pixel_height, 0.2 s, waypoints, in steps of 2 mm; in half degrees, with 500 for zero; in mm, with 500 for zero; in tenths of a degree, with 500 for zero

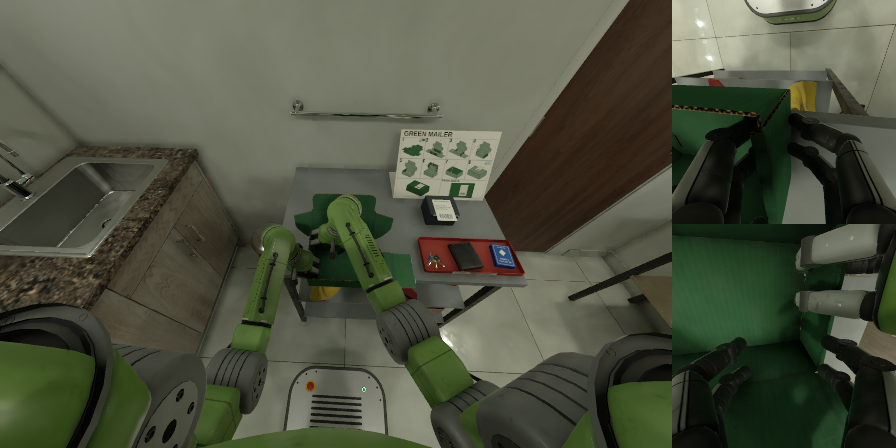R -34 688 431, -23 96 17, -97 -23 0, 80, tips 18 -48 147, 18 48 147, -18 48 146, -18 -48 147. L -94 746 362, 25 96 12, -97 24 10, 8, tips 18 11 145, 18 -13 145, -18 -12 145, -18 11 145. Base. Camera 1573, 0 79 61, 100 0 0

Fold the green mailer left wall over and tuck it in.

R327248433500500500501i500500500m500500499r500500500 L309270413500500501497t500499499i500502499m500503499r500498500 B500501500
